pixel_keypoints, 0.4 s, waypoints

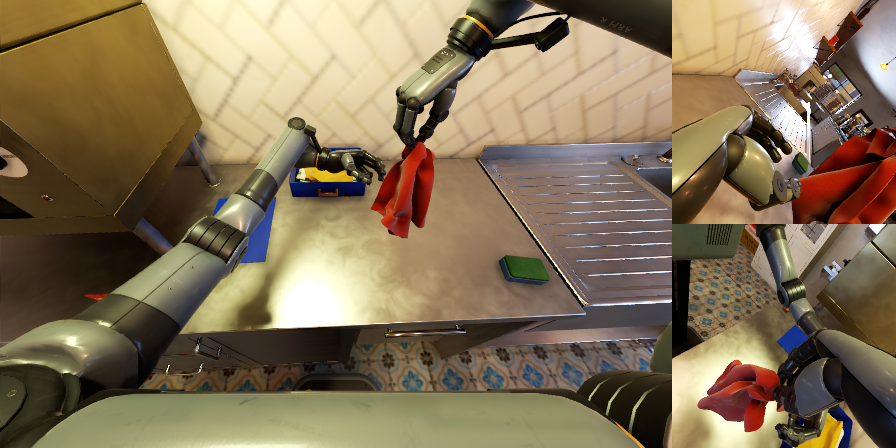R 151 -155 415, 9 61 79, -96 26 -9, 0, tips 17 43 122, 25 58 123, 6 51 124, -14 43 56. L 98 -123 582, 60 69 -41, -79 43 -44, 31, tips 17 -23 123, 26 -71 124, 6 -71 125, -13 -40 67. Base. Head 0 52. Camera 1465, 0 -62 -78

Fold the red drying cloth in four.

R591264482t503524488i499491496m500487492r500500500 L512393495532437496545428487t500499500i500501500m500501499r500500500 B500500500
